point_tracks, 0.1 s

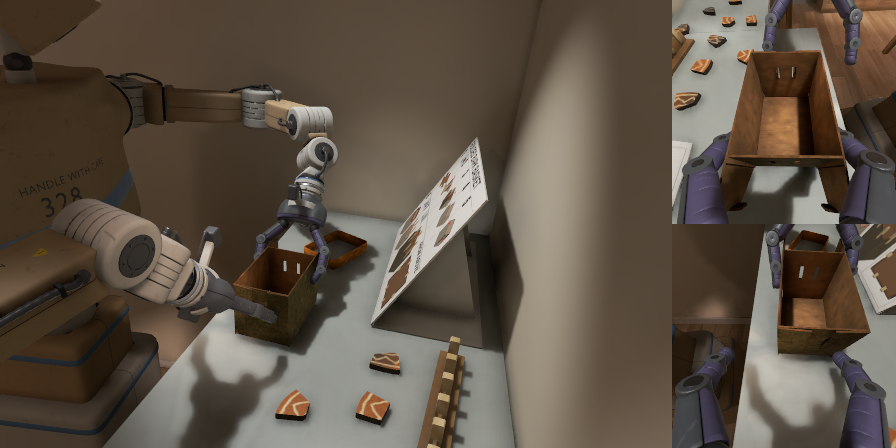R -164 131 706, 16 37 92, 96 17 -23, 116, tips 0 -67 146, 0 66 147. L -88 86 811, -22 92 -34, -97 -15 20, 91, tips 0 55 146, 0 -52 146. Base. Camera 495, 6 -91 -41
0: (196.0, 289.1, 0.597)
1: (191.3, 298.0, 0.722)
2: (270.2, 316.5, 0.691)
3: (0.000, -0.067, 0.146)
4: (0.000, 0.066, 0.147)
10: (302.2, 210.1, 0.852)
11: (257.2, 265.4, 0.823)
12: (315.5, 276.3, 0.800)
13: (0.000, 0.055, 0.146)
14: (0.000, -0.052, 0.146)
base: (0.000, 0.000, 0.000)

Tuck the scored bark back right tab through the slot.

0: (199.3, 289.8, 0.596)
1: (194.0, 298.6, 0.722)
2: (273.3, 317.1, 0.690)
10: (302.1, 210.0, 0.852)
11: (260.9, 266.0, 0.821)
12: (311.5, 275.4, 0.802)
13: (0.000, 0.044, 0.146)
14: (0.000, -0.036, 0.146)
